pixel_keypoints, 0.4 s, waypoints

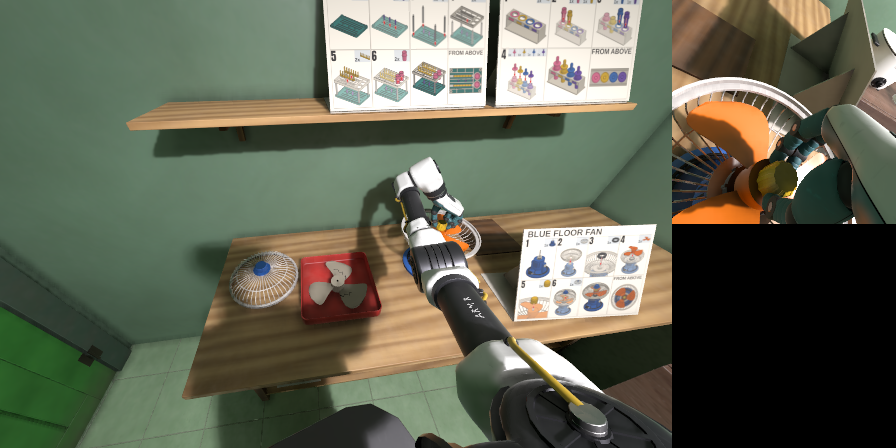R 366 0 775, 1 77 63, 99 7 -9, 24, tips 15 27 124, 24 66 125, 6 66 125, -10 43 56, -22 42 51. Base. Camera 704, 0 -77 -63

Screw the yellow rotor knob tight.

R615454500596500492612497508t500494500i500506500m500507500r500499502l500500502 B500500500
